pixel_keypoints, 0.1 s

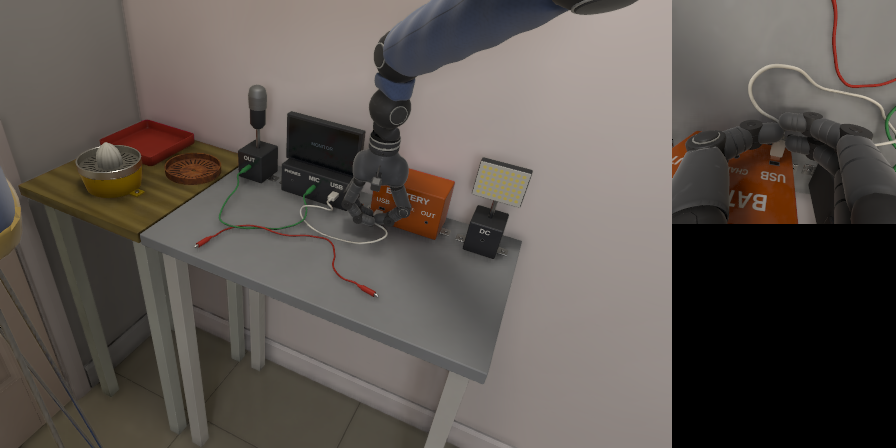R 79 -5 1040, -8 79 60, -96 -22 17, 0, tips 0 -12 157, 15 3 157, -15 12 160. Base. Camera 1415, 8 -82 -57

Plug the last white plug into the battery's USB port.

R543422503541494503532491503t500513491i500492495m500484492
